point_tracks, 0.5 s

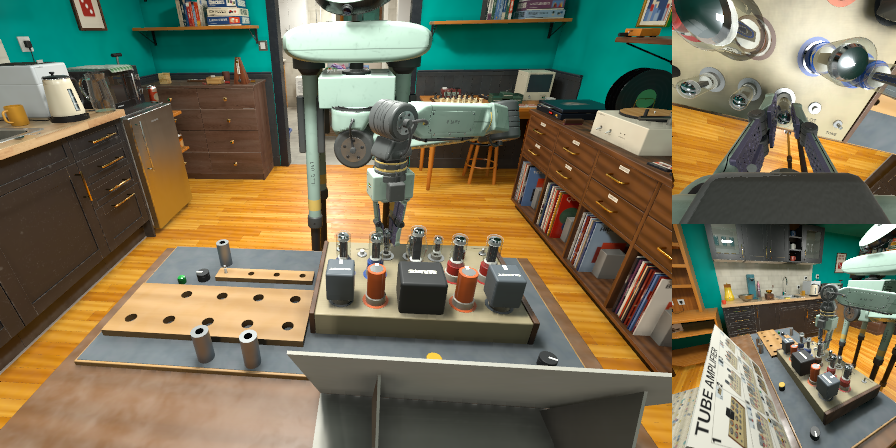R 111 24 770, 2 88 47, -98 10 -15, 19. Base. Camera 514, -2 -88 -48
0: (388.8, 182.5, 0.714)
1: (394.6, 233.2, 0.773)
2: (377.5, 235.2, 0.767)
base: (0.000, 0.000, 0.000)

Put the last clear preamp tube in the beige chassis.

0: (388.3, 190.3, 0.722)
1: (390.0, 240.4, 0.780)
2: (381.3, 241.5, 0.777)
